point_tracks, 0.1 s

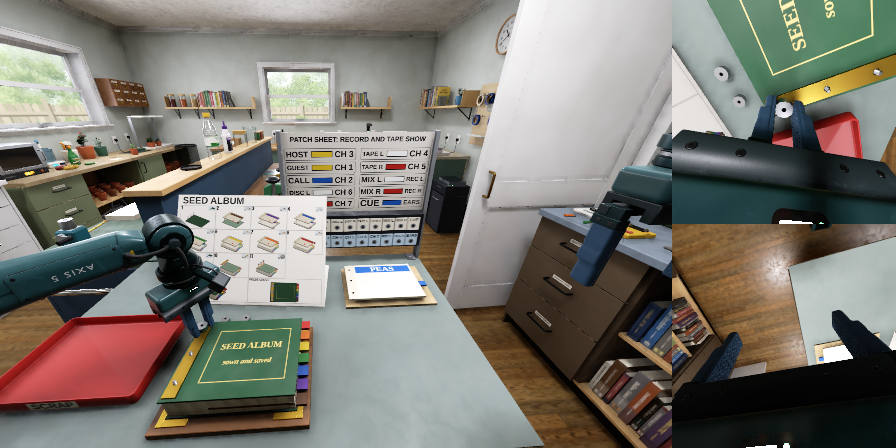R 352 57 275, 0 90 43, -100 2 -4, 110. L -273 206 474, 1 90 44, -52 38 -76, 20. Base. Camera 474, 0 -90 -43
0: (701.3, 169.2, 0.224)
1: (684.5, 269.5, 0.278)
2: (580.1, 272.4, 0.273)
10: (183.3, 277.4, 0.422)
11: (191.1, 331.5, 0.459)
12: (209.9, 317.6, 0.490)
base: (0.000, 0.000, 0.000)

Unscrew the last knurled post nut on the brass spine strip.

0: (701.3, 169.1, 0.224)
1: (684.5, 269.4, 0.278)
2: (580.1, 272.4, 0.273)
10: (183.1, 277.3, 0.422)
11: (196.2, 331.4, 0.459)
12: (205.1, 317.6, 0.490)
